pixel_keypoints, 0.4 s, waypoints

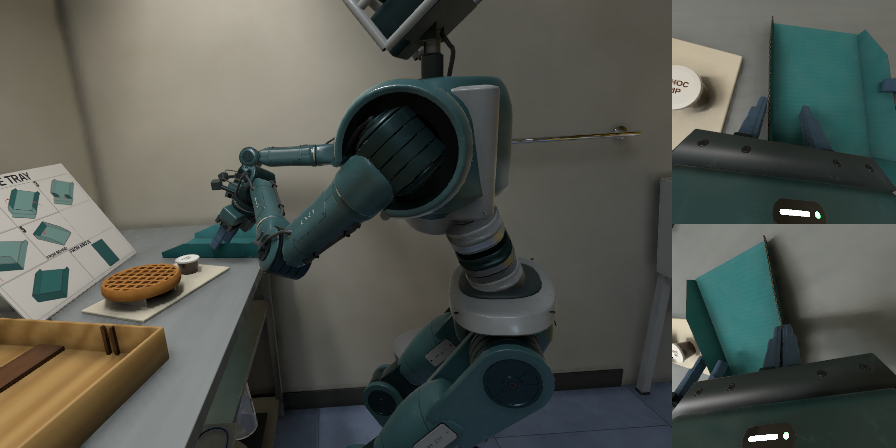R -317 -1 1237, -27 96 -2, 17 6 98, 1. L -301 44 1064, -56 71 42, 33 -27 90, 45. Base. Camera 1147, -6 -96 -26

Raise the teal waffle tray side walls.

R407443499395499502397500495 L411474527397517524384527532 B500500500
